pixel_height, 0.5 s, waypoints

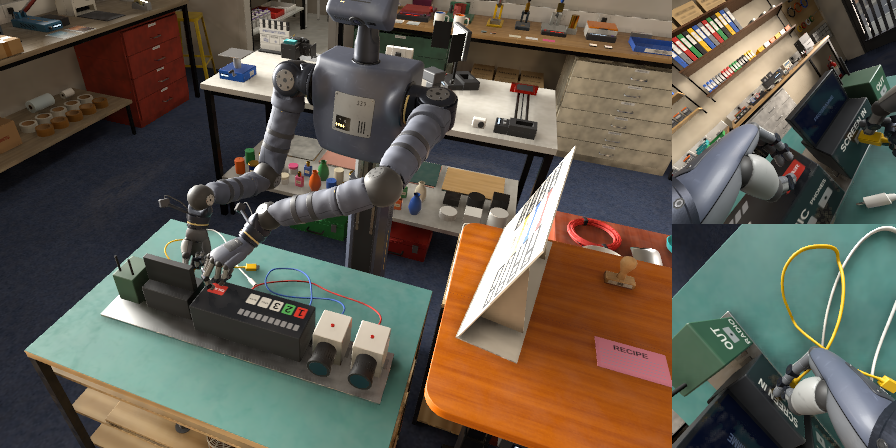R -396 914 949, -13 44 -89, -5 89 45, 0, tips 12 53 119, 21 43 121, 8 70 130, -10 43 55, -22 42 51. L -279 858 865, -26 94 -24, 70 35 62, 17, tips 15 -31 124, 24 -62 125, 6 -63 125, -10 -40 66, -21 -39 60. Base. Camera 979, 2 60 80, 100 -4 0

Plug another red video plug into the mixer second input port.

R182274063500500500500t507518490i499495497m496467485r500500501l501500500 L215282119501500499499t500499500i500500500m500499500r500501500l500500500 B500500501
